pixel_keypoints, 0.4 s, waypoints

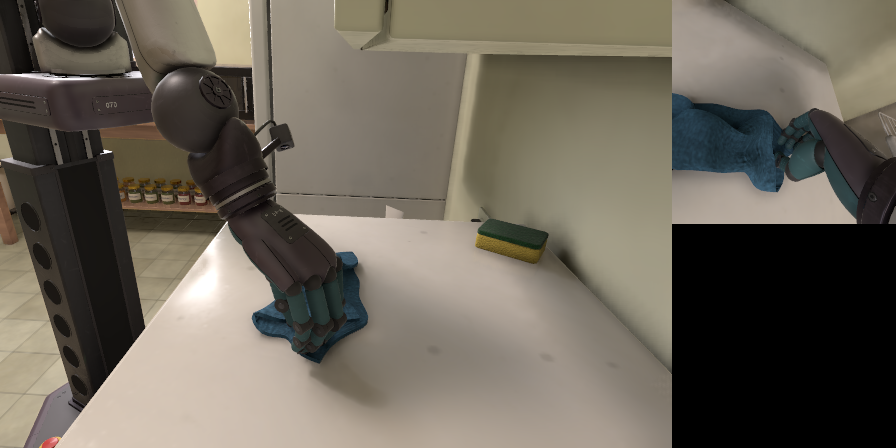R -38 105 433, -7 90 44, 88 26 -39, 12, tips 16 38 121, 21 63 124, 4 65 124, -13 67 122, -27 70 109. Camera 1135, 3 -92 -39

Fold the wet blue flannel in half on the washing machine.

R469493500442629511487656488t499485503i501510503m500508502r500502500l501503500
